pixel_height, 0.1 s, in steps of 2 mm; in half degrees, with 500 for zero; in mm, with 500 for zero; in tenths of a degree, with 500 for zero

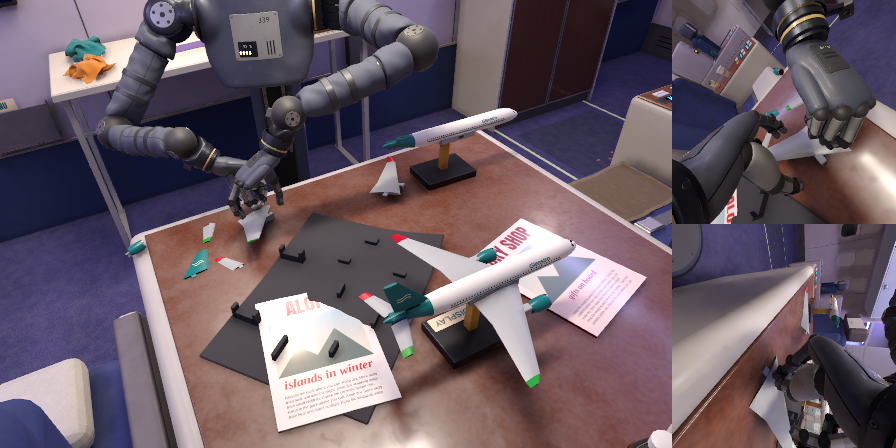R -236 688 954, 38 72 -58, 83 0 56, 0, tips 14 40 124, 23 47 125, 6 50 125, -10 42 61, -22 40 55. L -214 650 894, 9 99 -10, 94 -5 34, 74, tips 15 -2 124, 23 -91 125, 6 -91 125, -10 -40 66, -21 -39 59. Base. Camera 1444, -4 62 78, 100 7 0

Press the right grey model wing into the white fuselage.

R256203378t500504499i500501500m500500500r500500500l500500500 L258208393501500497499t500500500i500500500m500500500r500500500l500500500 B500500500
